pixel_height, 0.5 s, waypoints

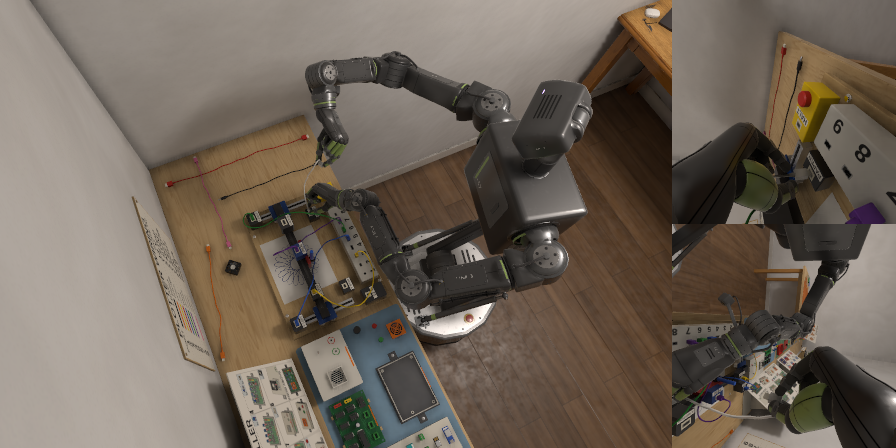R -2 1104 643, -44 64 -63, 82 0 -57, 0, tips 19 36 125, 18 57 125, 7 45 63, -10 43 56, -22 42 51. L -35 1349 614, -62 74 -27, 40 0 -92, 4, tips 15 -33 124, 15 -60 126, 7 -44 74, -10 -40 66, -22 -39 59. Base. Camera 1424, 3 92 38, 100 -3 0

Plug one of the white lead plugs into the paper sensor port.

R322160319t501521492i502477489m500500501r500500501l500500500 L309207072498500505501t501501500i500500500m500500500r500500500l500500500 B500500500
